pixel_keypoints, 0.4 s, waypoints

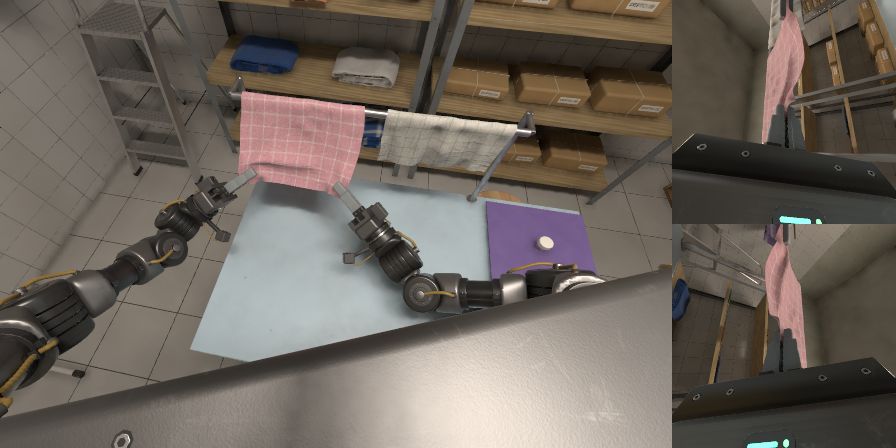R 8 -79 671, -63 -77 4, -26 16 -95, 2. L -191 -113 688, 84 -54 -10, -2 -21 98, 2. Base. Head -12 60. Camera 721, 0 -50 -87

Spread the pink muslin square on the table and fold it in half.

R537506494 L372465495415421490413422499 B500500500 E499500
